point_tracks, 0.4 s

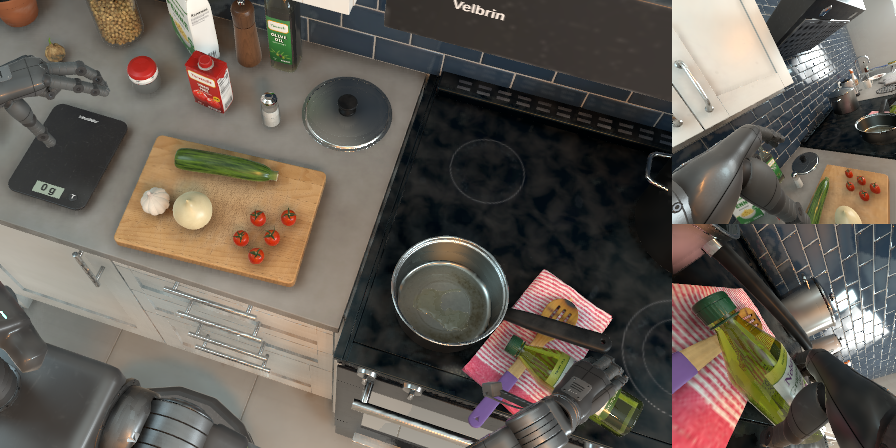R 433 291 1267, 46 39 80, 54 -84 10, 89, tips 15 -5 124, 21 99 125, 4 99 125, -12 99 122, -28 98 106. L -390 -164 1095, 52 32 79, -73 64 22, 96, tips 15 12 123, 23 -106 124, 6 -106 125, -10 -40 66, -21 -39 60. Camera 1290, 1 -45 -90
0: (572.3, 376.4, 1.171)
1: (570.3, 419.2, 1.261)
2: (602.2, 365.1, 1.272)
3: (0.015, -0.005, 0.124)
4: (0.021, 0.099, 0.125)
5: (0.004, 0.099, 0.125)
6: (-0.012, 0.099, 0.122)
7: (-0.028, 0.098, 0.106)
10: (2.5, 73.7, 1.000)
11: (47.8, 138.8, 1.108)
12: (98.9, 86.2, 1.082)
13: (0.015, 0.012, 0.123)
14: (0.023, -0.106, 0.124)
15: (0.006, -0.106, 0.125)
16: (-0.010, -0.040, 0.066)
17: (-0.021, -0.039, 0.060)

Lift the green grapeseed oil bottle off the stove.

0: (572.3, 376.5, 1.171)
1: (571.8, 416.6, 1.262)
2: (600.7, 367.7, 1.272)
3: (0.015, 0.003, 0.124)
4: (0.021, 0.092, 0.125)
5: (0.004, 0.093, 0.125)
6: (-0.012, 0.094, 0.122)
7: (-0.028, 0.092, 0.108)
10: (2.6, 73.9, 1.000)
11: (47.9, 139.0, 1.107)
12: (99.0, 86.3, 1.082)
15: (0.005, -0.106, 0.125)
17: (-0.020, -0.038, 0.060)
